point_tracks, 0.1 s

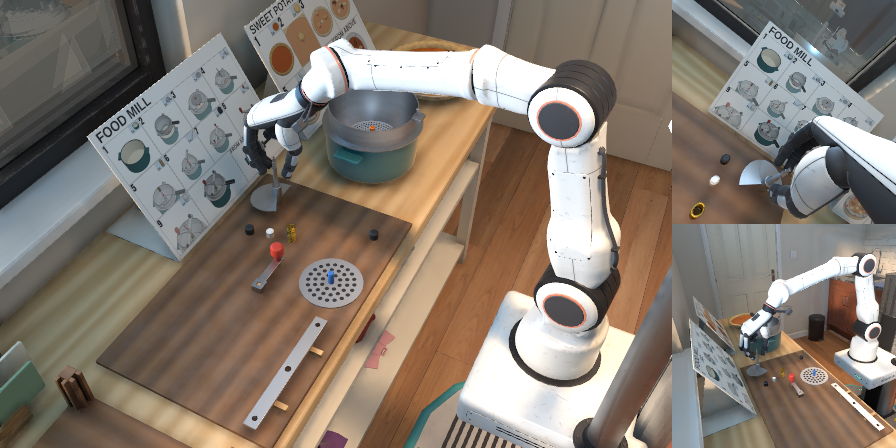R -125 -118 1386, 1 71 70, -89 -32 33, 29, tips 21 41 177, 34 92 178, 9 92 178, -14 57 94, -30 55 84. Camera 999, -1 -71 -70
0: (270.3, 117.9, 1.302)
1: (284.9, 169.2, 1.378)
2: (264.3, 162.3, 1.394)
3: (0.021, 0.041, 0.177)
4: (0.034, 0.092, 0.178)
5: (0.009, 0.092, 0.178)
6: (-0.014, 0.057, 0.094)
7: (-0.030, 0.055, 0.084)

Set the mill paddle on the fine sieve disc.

0: (271.5, 130.6, 1.323)
1: (285.8, 180.4, 1.399)
2: (265.4, 173.4, 1.415)
6: (-0.014, 0.057, 0.093)
